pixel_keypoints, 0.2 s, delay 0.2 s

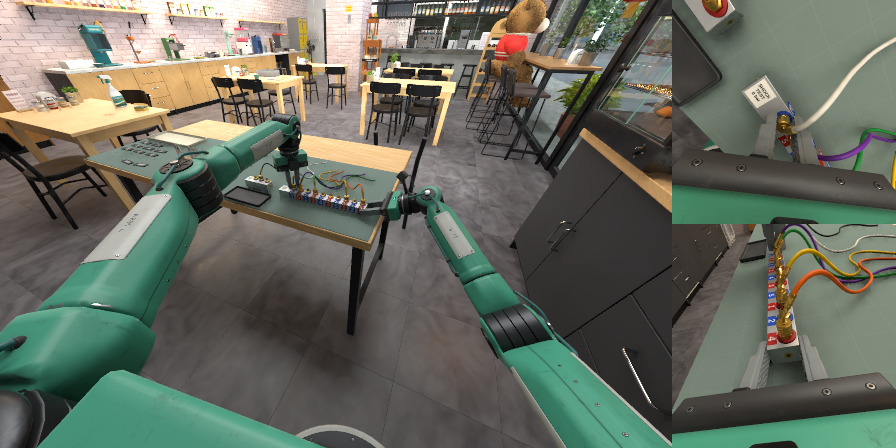R 101 -52 769, -86 7 51, 38 -59 71, 35. L -158 -146 836, 0 77 64, 90 -27 33, 18. Camera 472, 0 -77 -64

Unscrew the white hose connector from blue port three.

R563470500527481505530471496 L453394500462442488452439512
